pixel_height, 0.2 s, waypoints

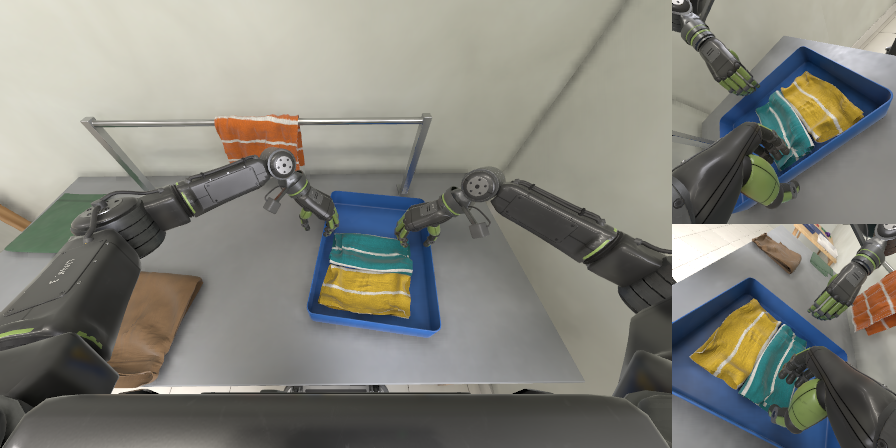R 214 524 341, 12 99 -4, -98 13 16, 39, tips 15 20 124, 21 74 126, 4 74 125, -13 75 122, -28 76 109. L -59 524 387, -14 99 2, -98 -14 17, 39, tips 15 -20 125, 21 -74 126, 4 -74 125, -13 -75 122, -28 -76 109. Base. Head 0 52. Camera 652, -1 79 61, 100 1 0

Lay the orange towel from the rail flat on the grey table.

R414241129500500500501t500500500i500500500m500500500r500500500l500500500 L314228128500500499501t500500500m500500500l500500500 B498547500
